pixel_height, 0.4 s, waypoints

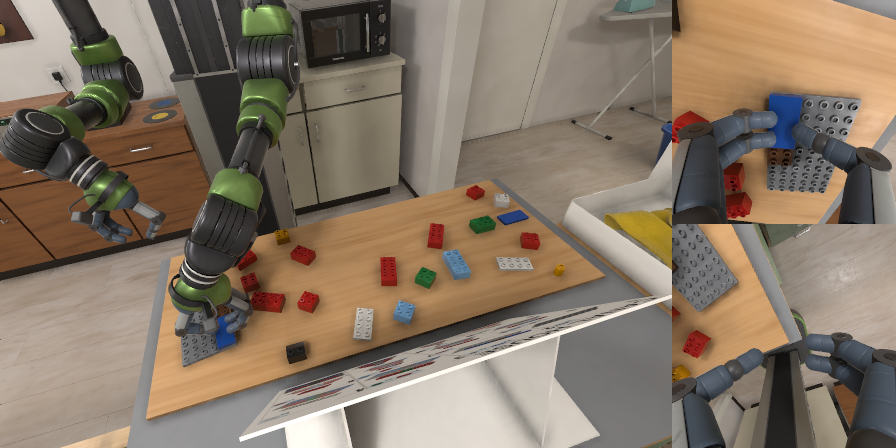R -442 425 499, 0 100 0, -100 0 6, 40, tips 0 -29 130, 12 28 131, -12 28 131. L -253 520 336, 0 100 0, -92 0 -39, 14, tips 0 16 130, 12 -15 130, -12 -15 130. Camera 547, -6 64 76, 100 9 0

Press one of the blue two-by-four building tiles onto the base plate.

R139237123500500500501t500500500i500500500m500500500 L225334007500500500499t500500500i500500500m500499501
